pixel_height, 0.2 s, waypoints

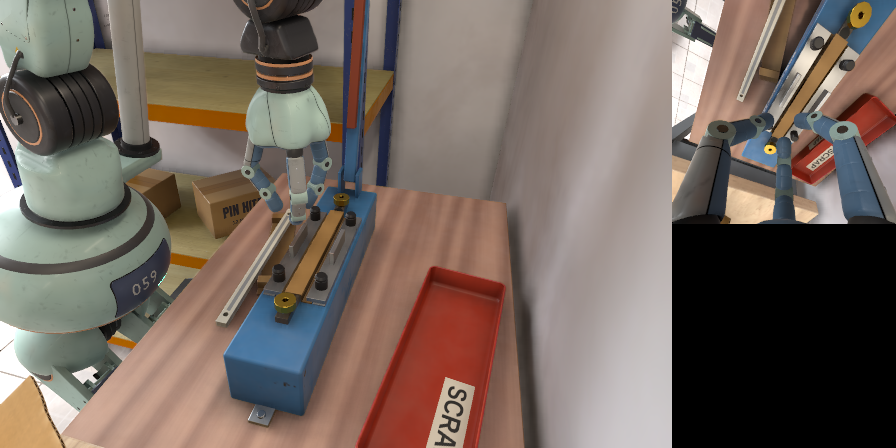R -52 285 487, 0 100 3, 96 0 -28, 27, tips 0 -22 147, 19 11 147, -19 11 147. Base. Camera 453, 0 54 84, 100 -1 0

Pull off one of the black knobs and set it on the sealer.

R285208171500500500501t500500500i500500500m500500500
